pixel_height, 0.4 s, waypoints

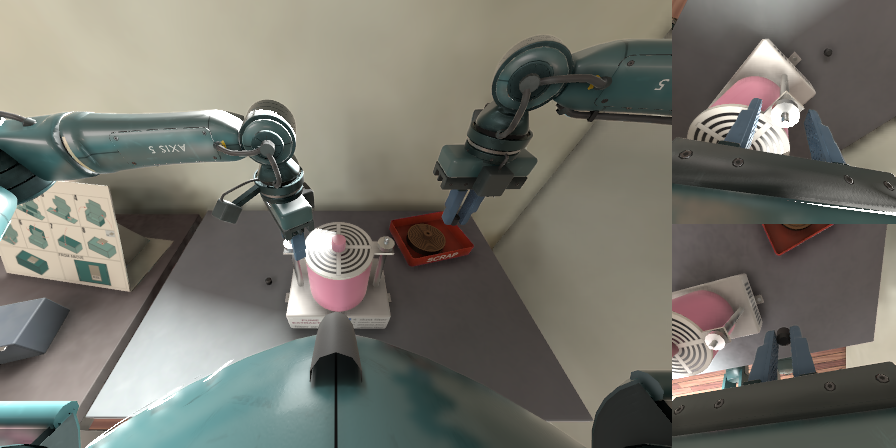R 208 269 280, 1 100 -1, 100 -1 0, 15. L -82 328 270, -1 100 0, -52 0 86, 51. Base. Head 0 46. Camera 557, 0 72 70, 100 0 0

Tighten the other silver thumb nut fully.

R397216296500500500485 L284224274500495500500 B500500500
